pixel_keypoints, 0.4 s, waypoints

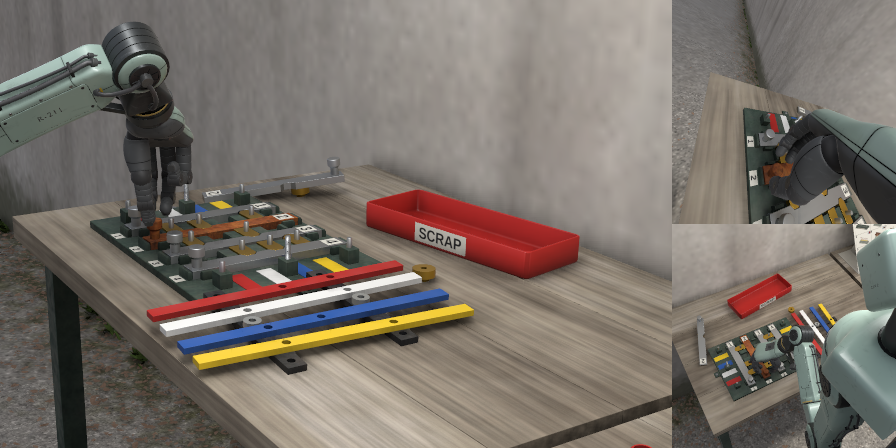R -258 -23 1552, -1 96 29, 10 -29 95, 32, tips 19 30 149, 31 82 150, 8 82 150, -14 48 80. Base. Camera 501, 1 -95 -30

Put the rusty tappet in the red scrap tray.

R314359501314490503322475501t500501500i500500500m500499500r500500500 B500500500
